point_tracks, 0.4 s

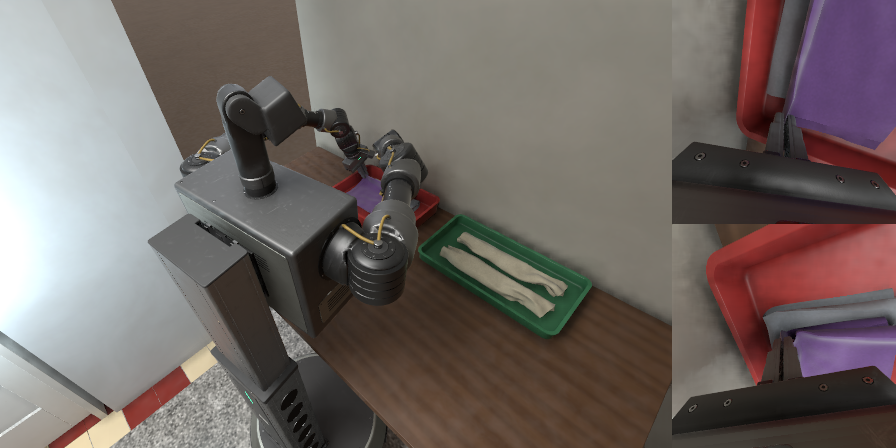R 270 -107 1361, 32 52 79, -66 73 -20, 2. L 119 -209 1489, 39 56 73, -66 73 -20, 4. Base. Camera 1755, -9 -72 -68
0: (400.0, 175.6, 1.266)
1: (407.3, 193.1, 1.363)
2: (403.8, 197.2, 1.359)
10: (353.3, 153.0, 1.401)
11: (361.6, 175.1, 1.487)
12: (365.3, 171.1, 1.491)
base: (0.000, 0.000, 0.000)

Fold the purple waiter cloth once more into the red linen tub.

0: (400.4, 177.2, 1.271)
1: (407.7, 194.3, 1.369)
2: (404.5, 198.1, 1.365)
10: (353.7, 155.8, 1.410)
11: (362.6, 177.0, 1.496)
12: (365.6, 173.7, 1.500)
